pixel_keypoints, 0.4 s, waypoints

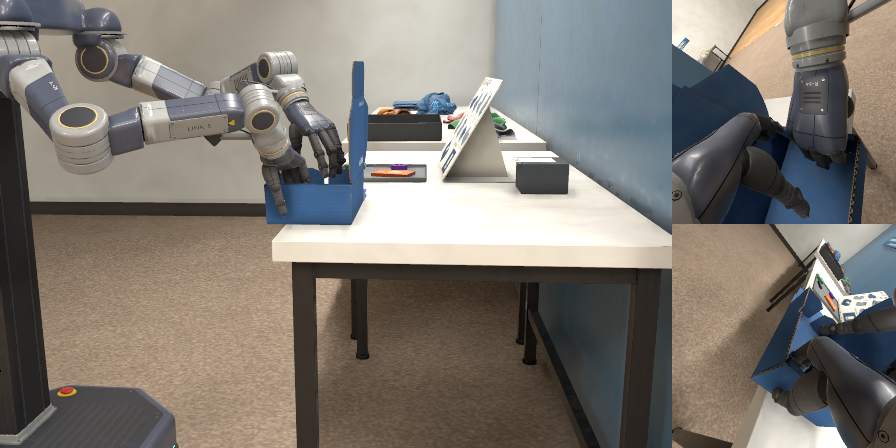R -103 -34 1463, 17 95 24, 11 -27 96, 8, tips 15 34 124, 21 57 125, 4 58 125, -13 57 121, -28 57 109. L -51 -110 1494, 8 97 22, -59 -13 79, 96, tips 15 12 123, 21 -105 124, 4 -105 125, -12 -106 122, -27 -101 104. Base. Camera 1090, -1 -98 -21

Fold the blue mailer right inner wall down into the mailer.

R436385500446476502449471498t500502499i500499500m500500500r500499500l500500501 L469332497458418498489424496t500500500i500500500m500500500r500499499l499498498 B500500500
